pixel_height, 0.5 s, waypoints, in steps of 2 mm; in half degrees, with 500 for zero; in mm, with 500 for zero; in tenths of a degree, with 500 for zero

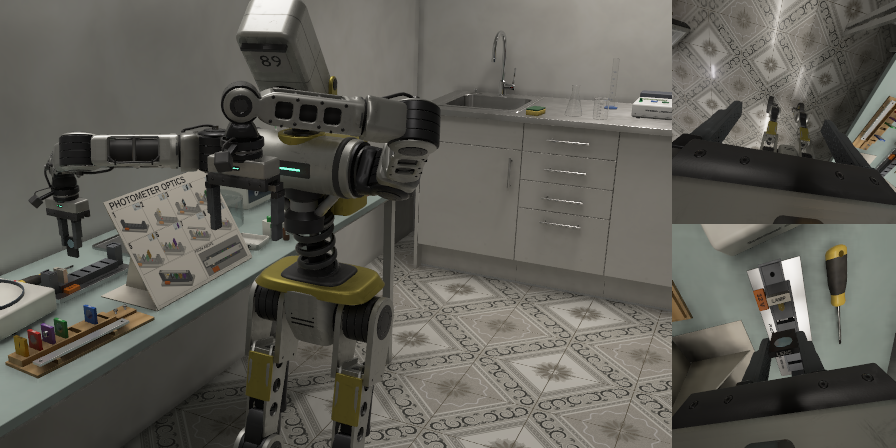R -698 708 1953, 1 100 0, -87 1 49, 35. L -151 424 1240, 0 100 0, -89 0 46, 110. Base. Camera 1639, 0 32 95, 100 0 0

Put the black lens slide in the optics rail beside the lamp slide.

R072257443500499501490 L245226608 B500500500
